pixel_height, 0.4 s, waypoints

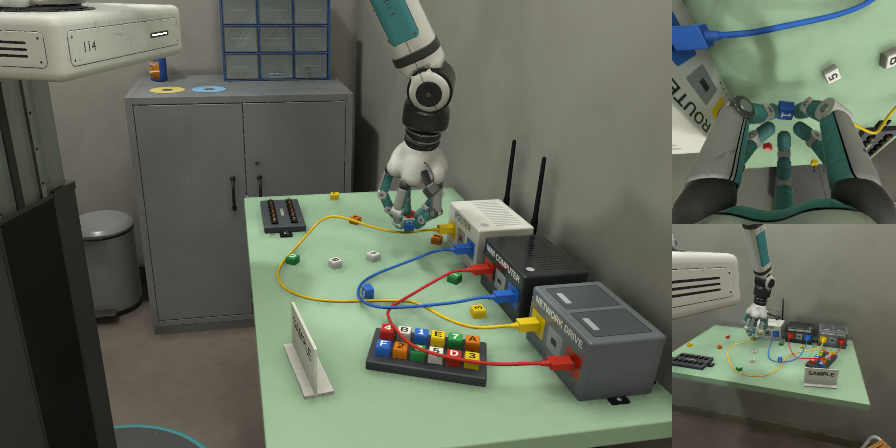R 138 403 1002, -6 97 22, -66 -21 72, 25, tips 0 -22 146, 25 -3 146, 12 16 145, -12 16 144, -19 -6 145. Base. Camera 472, 0 39 92, 100 -1 0

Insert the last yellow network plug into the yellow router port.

R408216067500500500498t500502499i494498498m500500500r500500500l501500499 B500500500
